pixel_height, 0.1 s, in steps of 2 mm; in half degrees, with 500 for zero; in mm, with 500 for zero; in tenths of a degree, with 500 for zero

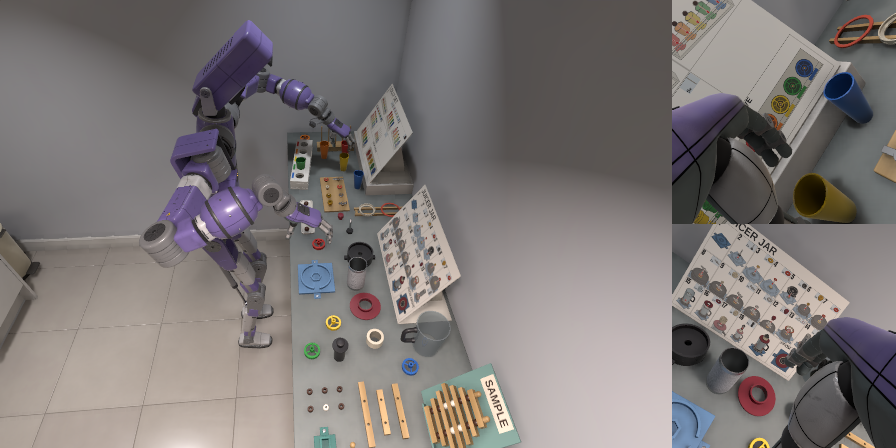R -46 877 796, 0 100 0, 100 0 9, 96, tips 15 -12 123, 21 106 124, 4 106 125, -13 107 122. L 71 1070 1531, 10 99 14, -94 5 33, 59, tips 15 -9 125, 24 -84 126, 6 -84 126, -10 -41 65. Base. Camera 2070, 3 72 69, 100 -4 0

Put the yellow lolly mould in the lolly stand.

R307234596 L343148493486492509501t500499500i500500500m500500500r500500500 B500500500
